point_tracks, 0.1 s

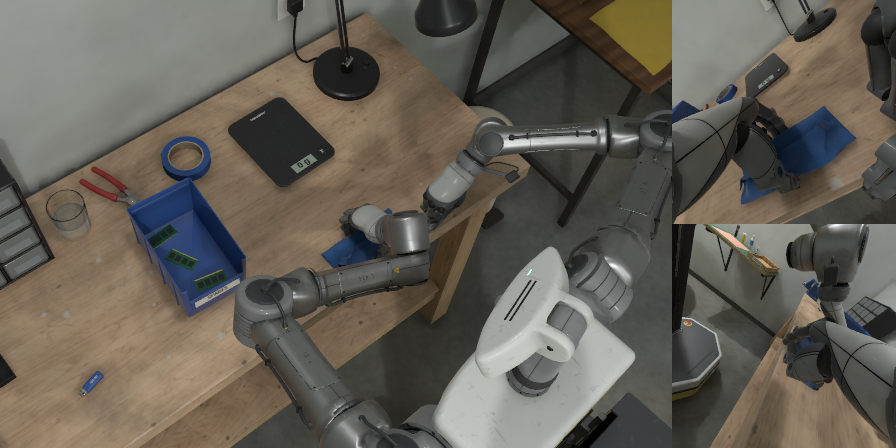R 223 -2 1823, -18 60 78, -72 45 -52, 0, tips 27 86 102, 31 118 131, 5 43 71, -10 41 64. L 73 33 1814, -6 50 86, 63 69 -36, 70, tips 11 -7 134, 25 -93 135, 7 -93 135, -11 -92 131. Base. Camera 1586, 5 -51 -86
0: (451.0, 187.9, 1.730)
1: (438.1, 220.0, 1.829)
2: (432.2, 224.1, 1.818)
3: (0.027, 0.086, 0.102)
4: (0.031, 0.118, 0.131)
5: (0.005, 0.043, 0.071)
6: (-0.010, 0.041, 0.064)
10: (373.2, 210.1, 1.711)
11: (381.1, 252.1, 1.799)
12: (354.9, 224.0, 1.830)
13: (0.011, -0.007, 0.134)
14: (0.025, -0.093, 0.135)
15: (0.007, -0.093, 0.135)
16: (-0.011, -0.092, 0.131)
base: (0.000, 0.000, 0.000)

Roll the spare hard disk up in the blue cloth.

0: (450.9, 187.8, 1.730)
1: (438.0, 219.9, 1.829)
2: (432.1, 224.0, 1.818)
3: (0.027, 0.085, 0.102)
5: (0.006, 0.043, 0.069)
6: (-0.011, 0.041, 0.064)
10: (380.8, 217.9, 1.702)
11: (385.8, 257.8, 1.791)
12: (363.9, 234.1, 1.819)
13: (0.012, -0.022, 0.133)
14: (0.025, -0.085, 0.135)
15: (0.007, -0.090, 0.134)
16: (-0.011, -0.090, 0.131)
